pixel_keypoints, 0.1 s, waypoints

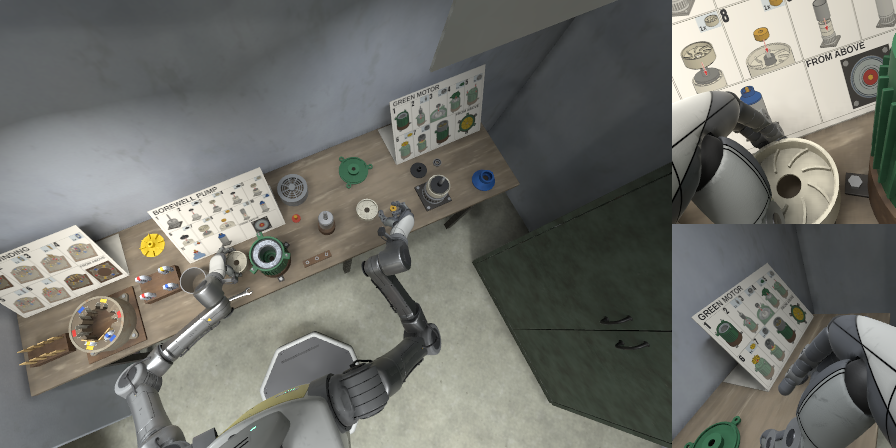R 177 -53 1206, -41 -44 80, 84 -52 14, 21, tips 14 25 134, 16 77 136, 7 47 80, -11 43 71. L -397 154 1405, 32 12 94, 44 86 -25, 84, tips 10 -1 134, 26 -101 136, 7 -102 135, -11 -44 67. Base. Camera 1436, -1 -28 -96

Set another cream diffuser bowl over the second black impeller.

R571499500545481499556470500t500500500i501500499m500500500r500500500 L377553467400569471392538469t501482500i499508501m500510500r500499497 B501499500
